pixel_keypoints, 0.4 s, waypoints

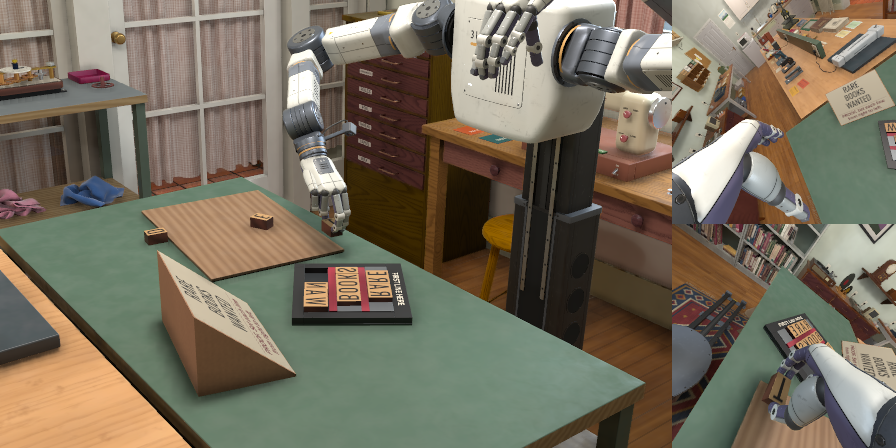R -8 -5 1829, 0 93 37, 45 33 -83, 40, tips 15 19 124, 24 74 125, 7 74 125, -9 41 59, -21 40 53. L 243 -226 1224, -1 93 37, 80 -22 56, 96, tips 15 12 123, 21 -106 124, 4 -106 125, -13 -107 122, -28 -104 102. Base. Camera 744, 1 -93 -37

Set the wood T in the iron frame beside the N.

R492422476492499474492511478t501506499i500496499m500497499r500500501l500500501 L678135500 B500500500
